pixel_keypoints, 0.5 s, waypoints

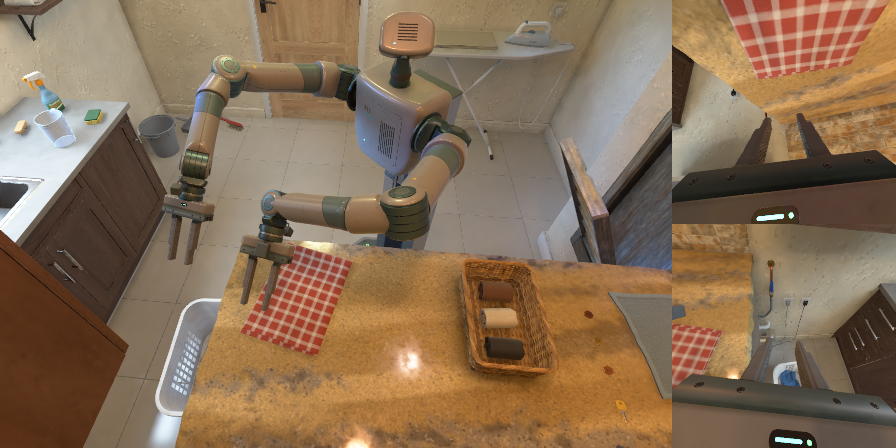R -432 93 1039, -21 97 12, -95 -23 20, 42. L -209 203 969, -23 97 0, 95 23 -21, 47. Camera 1013, -1 -64 -77

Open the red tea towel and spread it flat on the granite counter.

R352486500 L423571564424638564404630562
